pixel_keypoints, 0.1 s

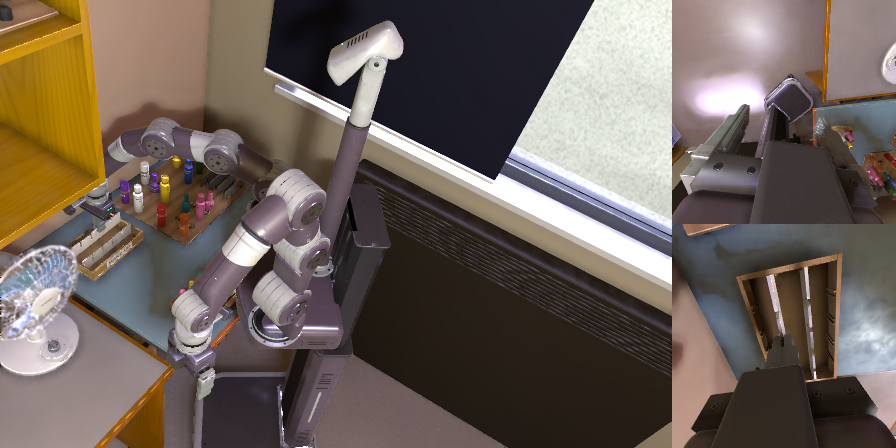R -736 7 1710, -22 68 70, 87 46 -18, 3. L -306 312 1147, -23 70 68, -67 -62 41, 94. Base. Camera 1426, 21 -69 -69

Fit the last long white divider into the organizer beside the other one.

R262463503264502502266505503 L356674500 B500500500
